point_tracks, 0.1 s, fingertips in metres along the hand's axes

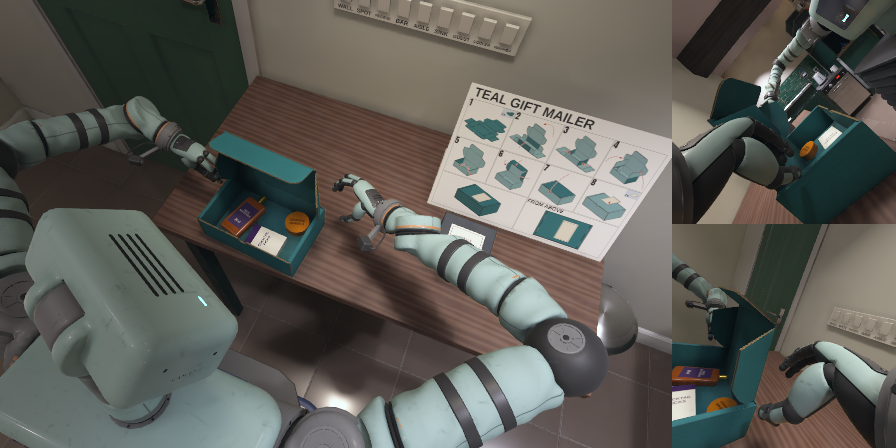R 11 -43 858, -57 19 80, -18 -98 10, 50, tips 13 8 104, 18 71 105, 3 71 105. L -273 -105 949, 46 62 64, -78 -5 62, 14, tips 13 -26 105, 18 -52 105, 3 -53 106. Base. Camera 1686, 2 -49 -87
0: (378.6, 187.2, 0.762)
1: (343.3, 218.7, 0.855)
2: (337.1, 185.6, 0.862)
3 thumb: (0.013, 0.008, 0.104)
4 index: (0.018, 0.071, 0.105)
5 middle: (0.003, 0.071, 0.105)
10: (177.5, 137.2, 0.873)
11: (210.2, 176.9, 0.960)
12: (219.3, 176.6, 0.938)
13 thumb: (0.013, -0.026, 0.105)
14 index: (0.018, -0.052, 0.105)
15 middle: (0.003, -0.053, 0.106)
base: (0.000, 0.000, 0.000)

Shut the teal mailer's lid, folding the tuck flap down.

0: (382.0, 183.5, 0.780)
1: (341.0, 214.5, 0.863)
2: (338.2, 181.6, 0.874)
10: (177.5, 137.2, 0.873)
11: (210.3, 176.9, 0.960)
12: (219.4, 176.6, 0.938)
14 index: (0.017, -0.052, 0.105)
15 middle: (0.003, -0.054, 0.106)
